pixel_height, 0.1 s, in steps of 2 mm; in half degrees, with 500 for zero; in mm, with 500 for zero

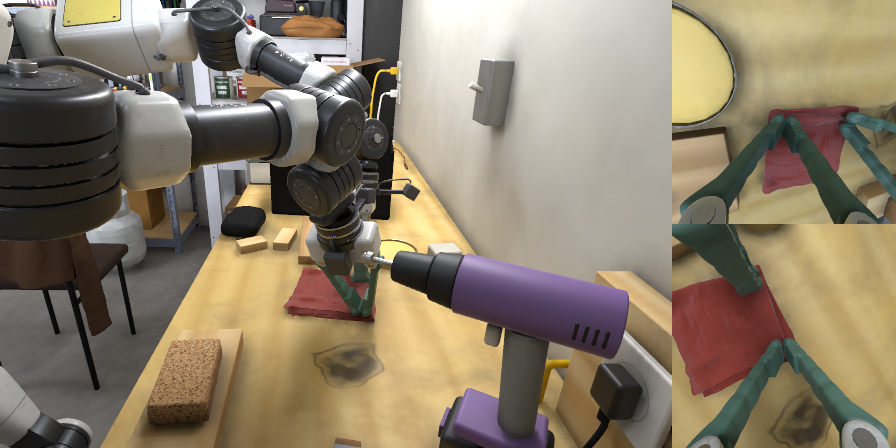R 51 396 589, 25 94 25, 93 -15 -33, 1. L 55 401 695, 3 96 -28, -16 -27 -95, 0. Camera 1309, 1 39 92, 100 -2 0

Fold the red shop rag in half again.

R362301459500500500499 L360275453
